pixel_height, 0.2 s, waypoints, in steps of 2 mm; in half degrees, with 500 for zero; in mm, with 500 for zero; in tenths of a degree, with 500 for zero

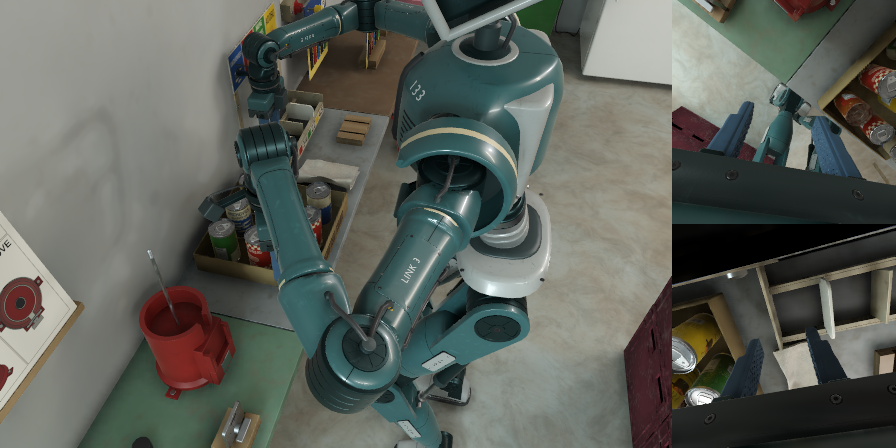R -175 772 1076, -1 100 0, 27 0 96, 45. L -109 647 575, -1 100 0, -17 0 99, 61. Base. Camera 1692, -2 71 70, 100 3 0

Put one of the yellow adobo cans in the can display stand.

R262143464500500501511 L277255522 B500500500
